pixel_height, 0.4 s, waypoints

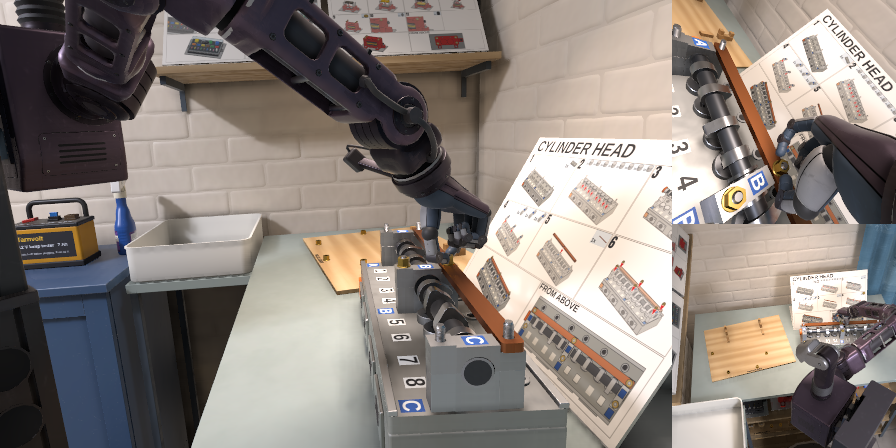R 130 165 514, 0 100 0, 87 0 50, 6, tips 7 26 90, 24 51 92, 6 38 58, -8 34 53, -18 33 47. Base. Camera 294, -1 21 98, 100 5 0

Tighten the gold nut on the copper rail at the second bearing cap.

R448262130500500500494t505508499i497491497m500500499r500500499l500500500 B500500500
